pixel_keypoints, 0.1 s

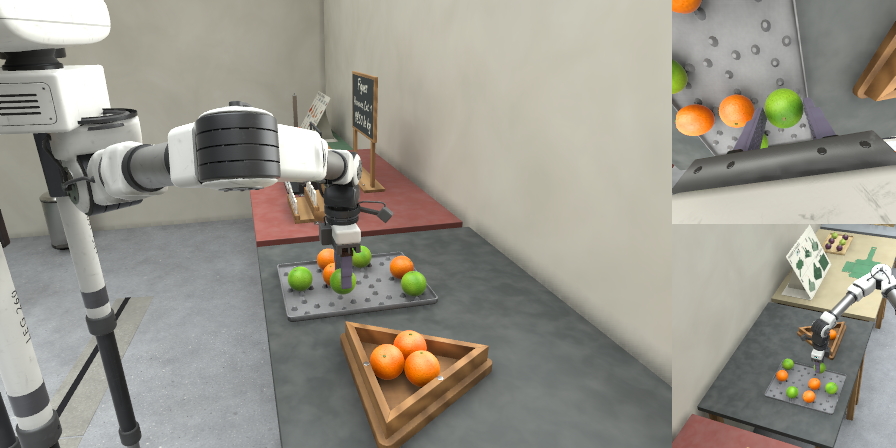R 14 105 966, 2 93 37, 20 36 -91, 52. Base. Camera 1325, -2 -93 -37

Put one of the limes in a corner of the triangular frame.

R510462466506537466514558470
